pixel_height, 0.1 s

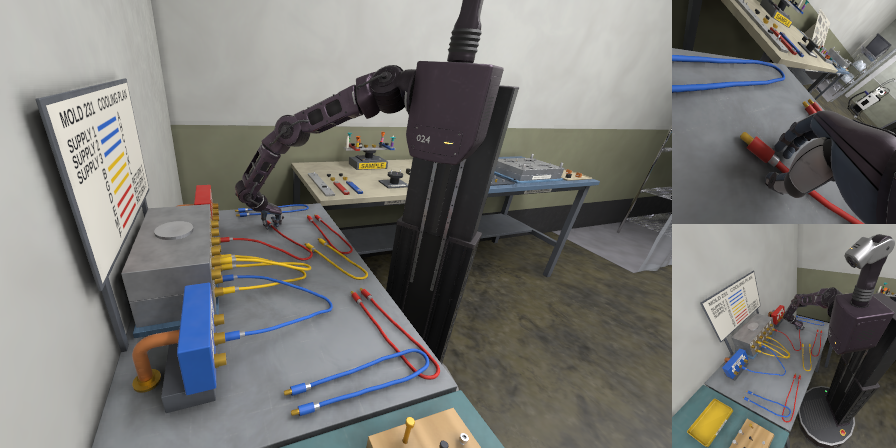R -211 559 1095, 1 100 10, 75 -7 65, 26, tips 12 20 105, 20 59 105, 5 59 105, -8 33 56, -18 33 50. Base. Camera 572, 3 44 90, 100 -7 0

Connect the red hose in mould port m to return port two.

R271225011500500500499t500502500i500497500m500497500r500500500l500500500 B500500500
